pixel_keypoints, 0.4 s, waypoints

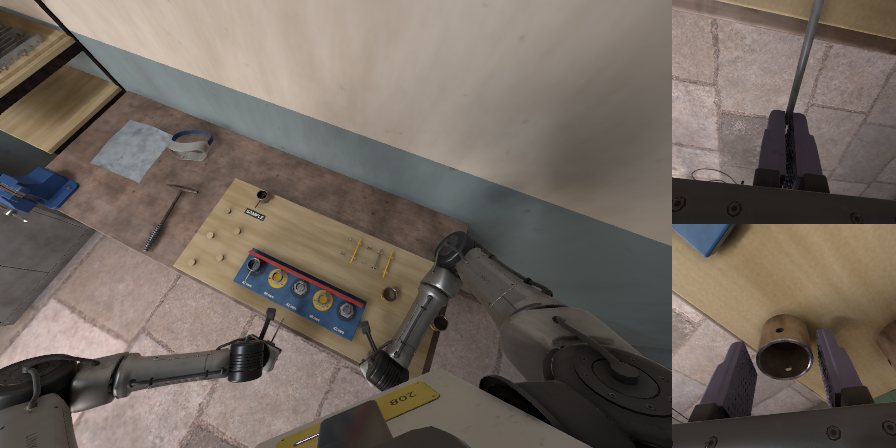R 116 400 682, 1 36 93, 85 -50 19, 52. L -201 367 681, 0 36 93, 91 39 -15, 4. Base. Head -19 69. Camera 830, 0 -36 -93

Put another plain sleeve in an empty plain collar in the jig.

R545714506528712505548690505 L418695500434686501429682499 B500500500
